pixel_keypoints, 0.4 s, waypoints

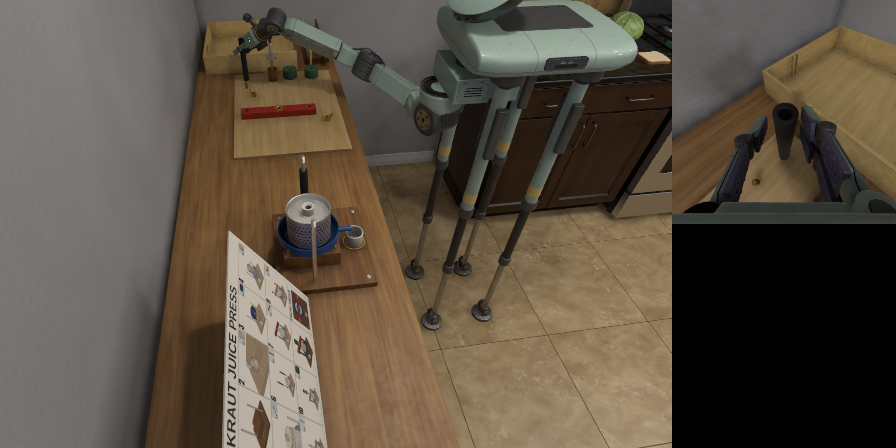R -373 -690 1749, -64 9 76, 59 -57 57, 42. Base. Camera 907, 1 -70 -71

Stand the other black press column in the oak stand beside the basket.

R421220500403240505408236495 B500500500
